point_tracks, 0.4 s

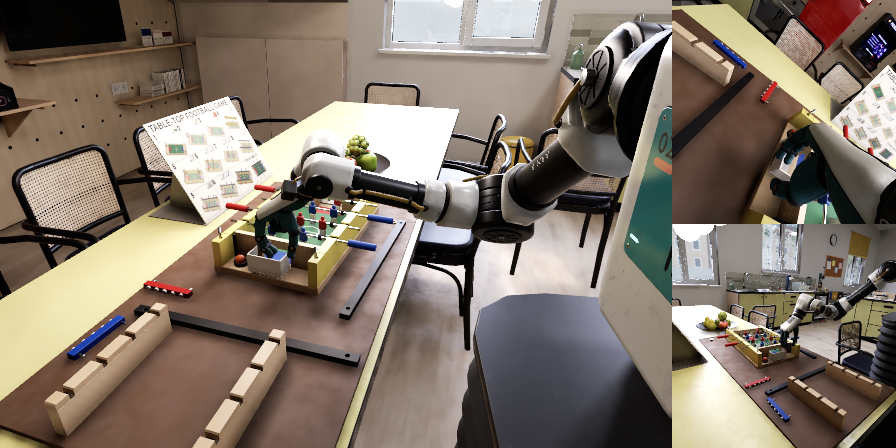R -110 53 864, 8 90 43, -93 -9 36, 27, tips 14 26 125, 24 67 126, 7 68 125, -10 40 66, -21 39 60. Base. Camera 1286, 0 -90 -45
0: (271.1, 193.7, 0.812)
1: (290.2, 251.2, 0.855)
2: (269.5, 248.4, 0.872)
3: (0.014, 0.026, 0.125)
4: (0.024, 0.067, 0.126)
5: (0.007, 0.068, 0.125)
6: (-0.010, 0.040, 0.066)
7: (-0.021, 0.039, 0.060)
base: (0.000, 0.000, 0.000)

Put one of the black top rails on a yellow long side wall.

0: (265.5, 207.0, 0.787)
1: (283.9, 262.8, 0.842)
2: (258.7, 265.0, 0.837)
3: (0.015, 0.025, 0.125)
4: (0.024, 0.069, 0.126)
5: (0.006, 0.068, 0.125)
6: (-0.010, 0.040, 0.065)
7: (-0.021, 0.039, 0.059)
